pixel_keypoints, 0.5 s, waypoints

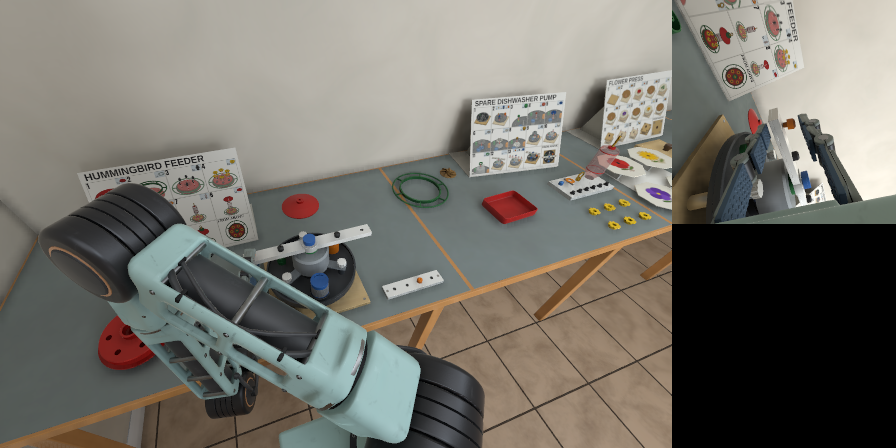R -203 97 698, -8 -71 70, 0 -70 -71, 45. Base. Camera 727, 0 -70 -71

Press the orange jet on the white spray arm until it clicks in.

R410616519417555497416546538 B500500500
